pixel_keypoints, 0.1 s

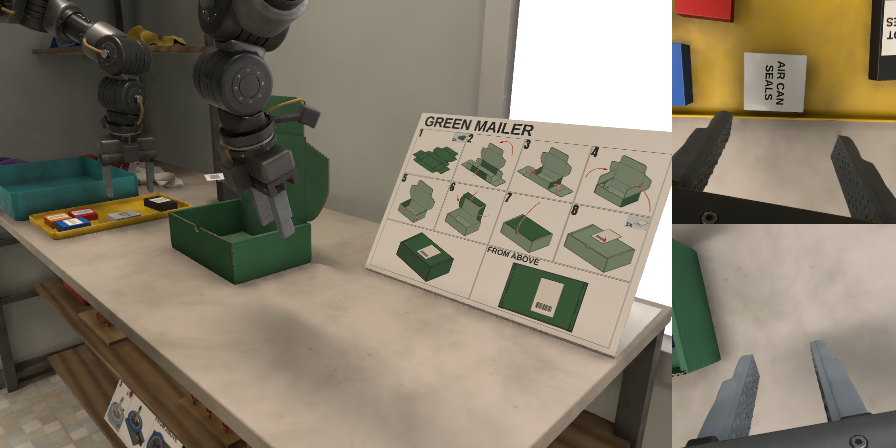R -85 -3 743, 18 80 58, 65 35 -68, 40. L -460 -79 1183, -9 90 43, 85 -16 51, 75. Base. Camera 354, 0 -96 -29

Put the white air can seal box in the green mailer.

R416383500 L284370520308441523263451512 B500500500
